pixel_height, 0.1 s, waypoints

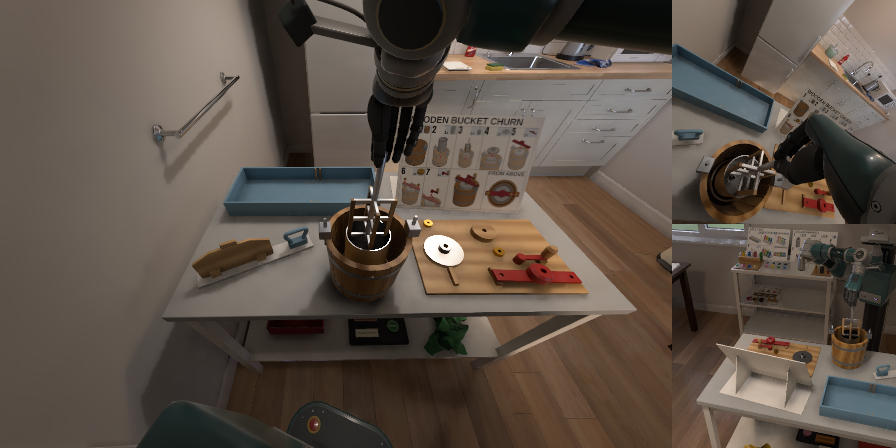R 69 188 330, 1 100 1, 21 -1 98, 0, tips 14 37 125, 21 48 124, 3 56 126, -13 47 122, -28 49 109. Base. Camera 540, 0 73 68, 100 0 0

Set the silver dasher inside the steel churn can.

R378155350499499500500t498510497i500498499m501492495r500500500l500501500 B500500500
